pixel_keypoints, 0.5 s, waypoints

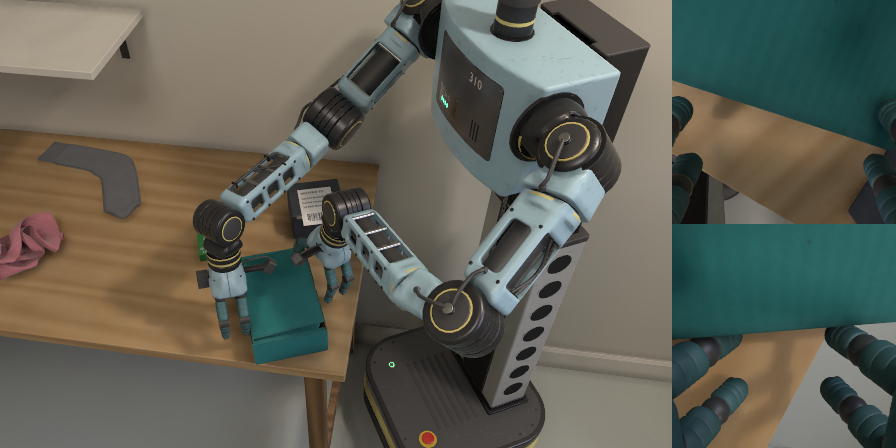R -195 182 1191, 2 84 54, 25 52 -82, 44, tips 19 -30 131, 19 30 131, -19 30 131, -19 -30 131. L -34 94 1257, -23 54 81, -58 -74 33, 101, tips 18 59 131, 19 -58 131, -19 -58 131, -19 58 131. Base. Camera 1031, 0 -71 -71

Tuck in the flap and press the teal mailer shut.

R390566500395624502399660498t500500500i500500500m500500500r500500500 L496532511468545509499610511t500497501i500500500m500500500r500501500 B500500500
